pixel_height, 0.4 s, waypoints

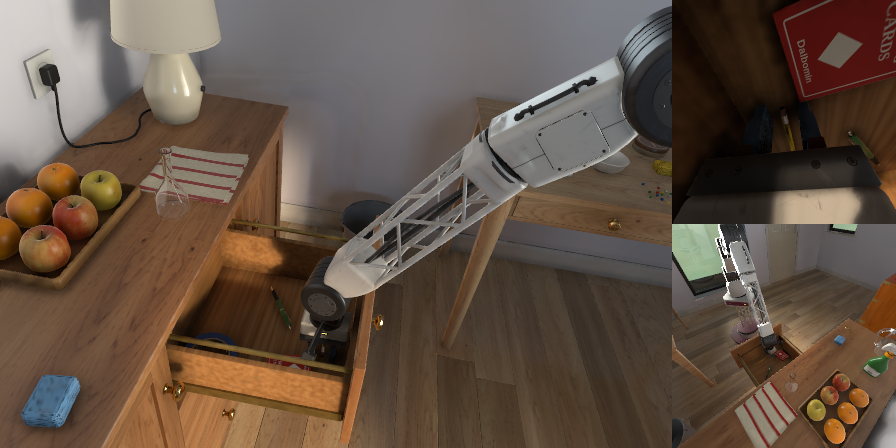R 56 857 648, 0 100 -1, -99 0 16, 32. Camera 874, 6 62 78, 100 -10 0

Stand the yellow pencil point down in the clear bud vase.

R322349016501499500468
